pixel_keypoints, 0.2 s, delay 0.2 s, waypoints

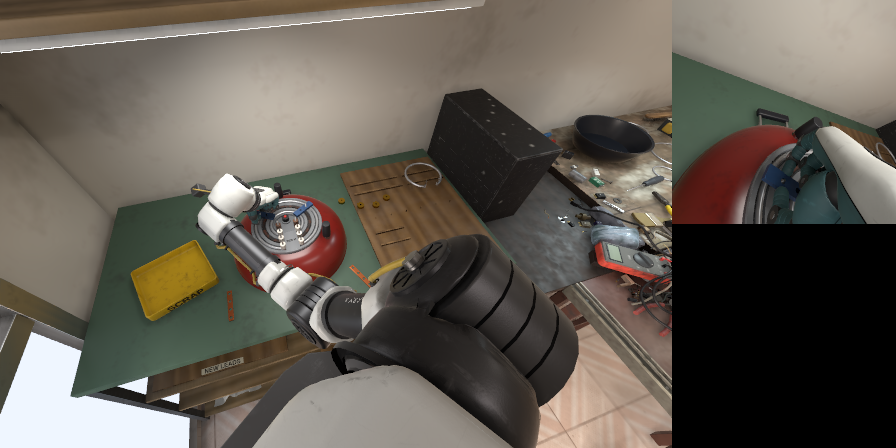R -215 -22 813, 0 63 78, 21 -76 62, 5, tips 18 32 106, 19 61 109, 6 44 63, -10 42 57, -22 42 52. Base. Head -51 51. Camera 732, 0 -63 -78

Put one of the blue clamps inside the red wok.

R416422430425475441427469435t500504497i501492496m500500500r500500500l500500499 B500500500
